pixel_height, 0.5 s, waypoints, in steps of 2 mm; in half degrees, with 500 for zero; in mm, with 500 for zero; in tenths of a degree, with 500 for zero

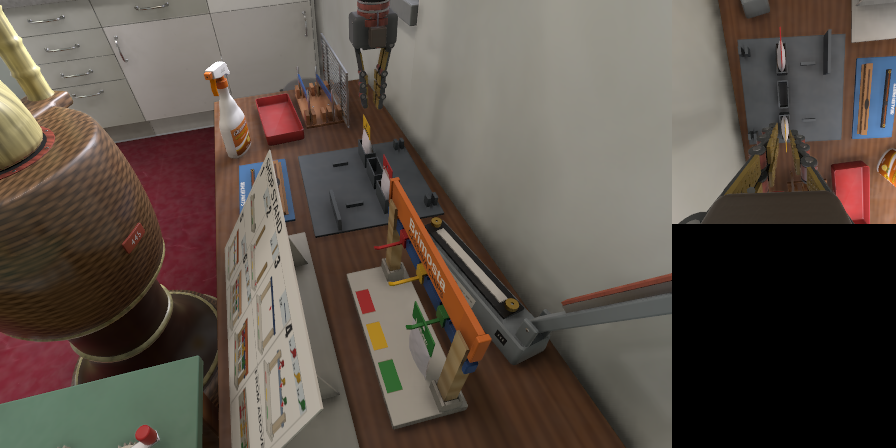R 61 407 808, 0 100 -2, -98 -1 -19, 18. Base. Camera 1253, -4 71 70, 100 5 0

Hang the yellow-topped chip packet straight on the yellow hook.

R367100413501500500500 B500500500
